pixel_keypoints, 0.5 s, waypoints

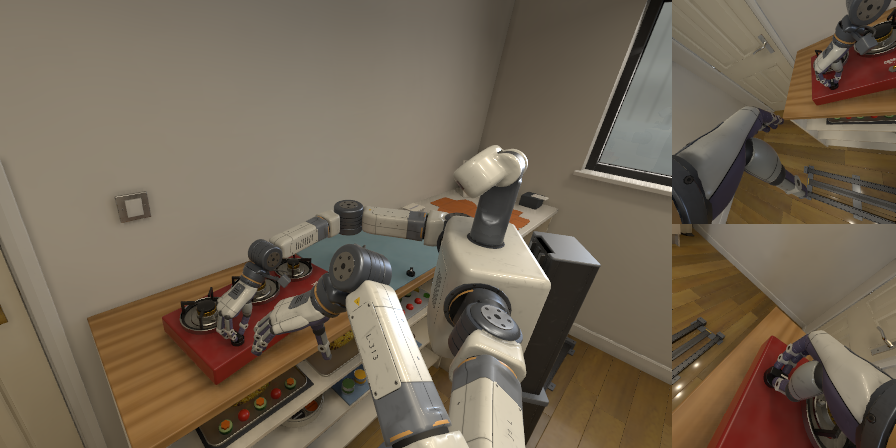R -265 291 877, -9 92 38, -65 23 -73, 10, tips 15 32 125, 24 57 126, 6 58 125, -10 43 56, -22 42 51. L -74 224 602, -6 90 42, 97 15 -17, 96, tips 15 12 123, 21 -106 124, 4 -106 125, -13 -107 122, -28 -104 102. Base. Camera 754, 6 -90 -42

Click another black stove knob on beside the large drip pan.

R410586509419636520402651496t500488500i500515500m500515500r500499504l501498507 L459602500 B500500500
